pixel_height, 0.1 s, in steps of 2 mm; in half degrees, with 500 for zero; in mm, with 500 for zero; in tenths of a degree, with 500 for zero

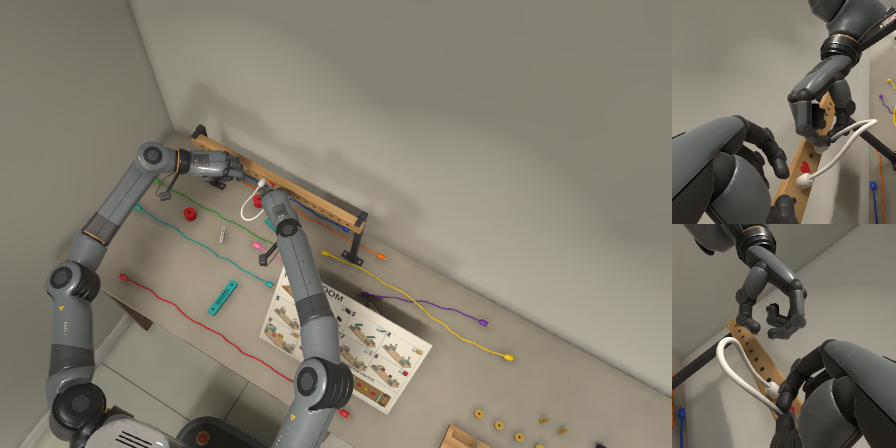R -91 1193 670, -8 75 65, -42 -62 66, 0, tips 17 35 108, 24 51 110, 6 44 70, -13 41 62. L -186 1161 716, 53 82 21, -84 54 5, 6, tips 17 -30 108, 25 -62 109, 6 -44 75, -13 -40 67. Base. Camera 1465, 6 89 45, 100 -7 0

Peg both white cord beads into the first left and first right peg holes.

R272198135501500499500t501505498i500496498m500500500r500500500 L235177152t500500500i500500500m500500501r500500500
